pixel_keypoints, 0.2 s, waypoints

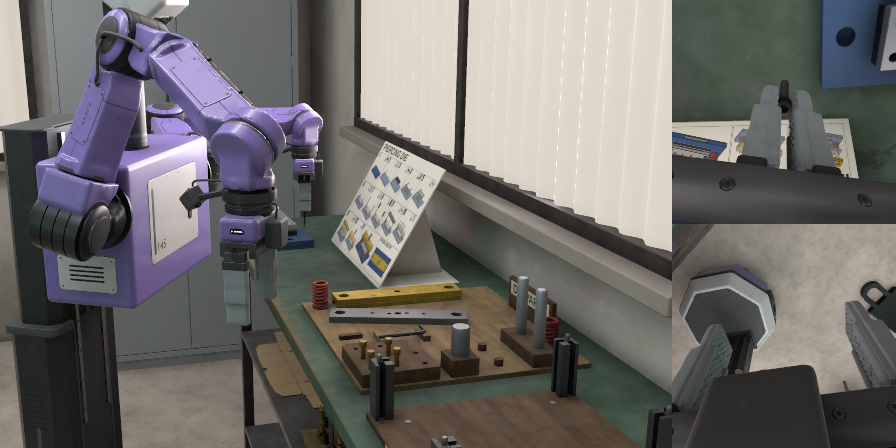R -109 102 1140, 0 97 25, -25 24 -94, 94. L -79 -46 2184, 1 97 24, -4 -24 97, 12. Base. Camera 1404, 0 -97 -25

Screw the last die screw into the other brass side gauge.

R414482500 L457393531456460527459462534 B500500500
